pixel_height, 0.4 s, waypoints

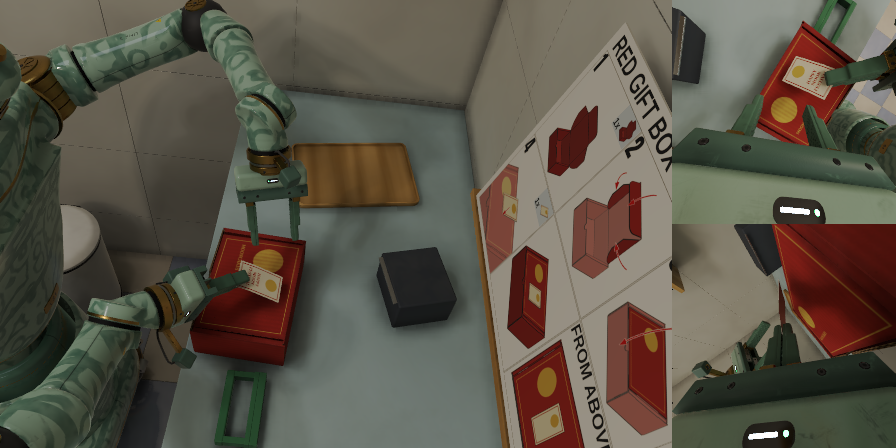R -83 788 515, 76 28 59, -40 91 8, 0. L -31 760 590, 10 90 -42, -97 1 -22, 56. Base. Camera 919, 7 77 63, 100 -9 0

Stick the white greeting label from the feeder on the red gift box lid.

R225279126495505502499 L274233159 B500500500
